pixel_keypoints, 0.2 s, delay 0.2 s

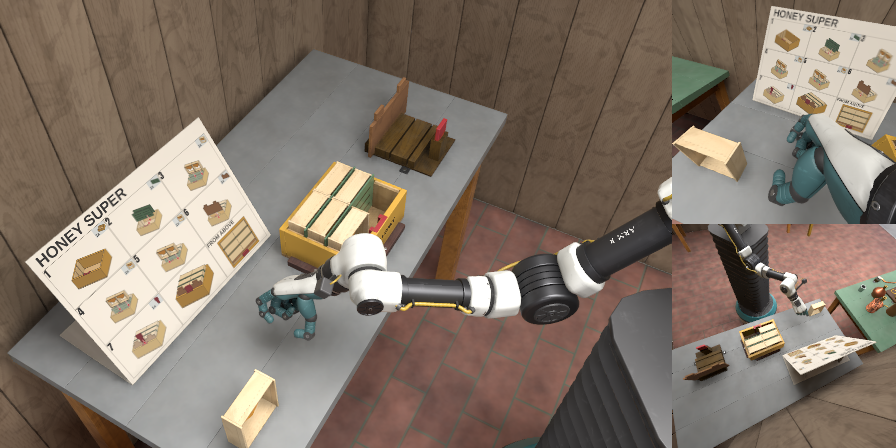R -98 197 1204, -24 89 39, -87 -38 32, 29, tips 16 17 107, 16 77 108, 7 44 74, -10 41 66, -22 39 60. Base. Camera 1163, 0 -65 -76

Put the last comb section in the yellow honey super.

R433642446429734448409718448t500500500i500500501m500500500l501500499 B500500500
